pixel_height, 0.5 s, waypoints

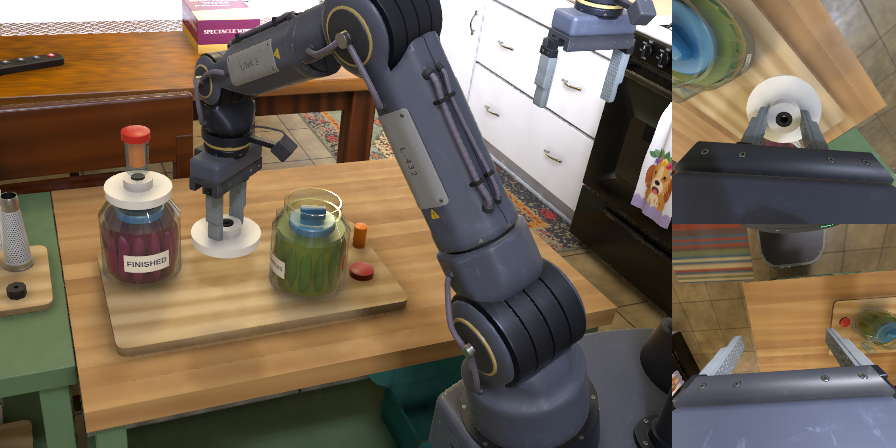R 378 368 1026, 0 100 0, -93 0 -38, 110. L -109 575 939, 0 100 0, -46 0 -89, 42. Base. Camera 736, 5 51 86, 100 -9 0

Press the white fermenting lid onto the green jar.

R575094368500500500500 L281172227500500500490 B500500500
